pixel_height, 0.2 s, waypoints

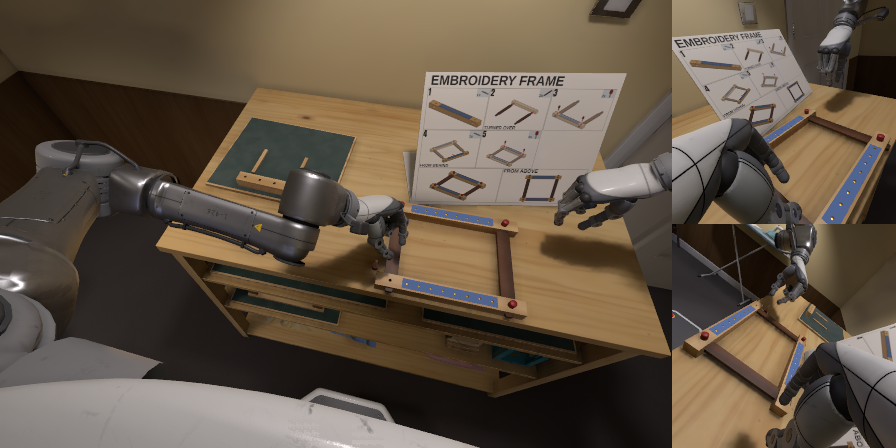R 476 524 367, -4 100 1, -97 -4 23, 17, tips 15 28 134, 17 74 135, 7 47 80, -11 43 71. L 117 541 322, 37 88 -29, -66 3 -75, 13, tips 15 -30 134, 16 -71 135, 7 -47 80, -11 -43 71. Base. Head 13 55. Camera 633, 0 82 57, 100 0 0

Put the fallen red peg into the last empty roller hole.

R572222109500500500501t501500499i500499500m500500500r500500500 L372239085490497491501t500500500i500500500m500500500r500500500 B500500500 E500500
